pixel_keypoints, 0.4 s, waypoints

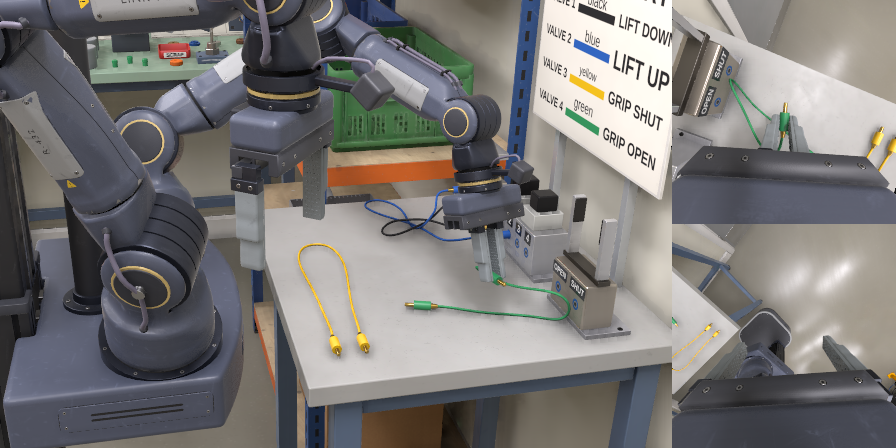R -47 5 800, -1 91 41, -41 37 -83, 110. L 228 70 1267, 16 98 11, -87 19 -45, 13. Base. Camera 663, 1 -91 -41

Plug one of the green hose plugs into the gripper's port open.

R447318500479469500414548500 L652458495671574508675566510 B501499500
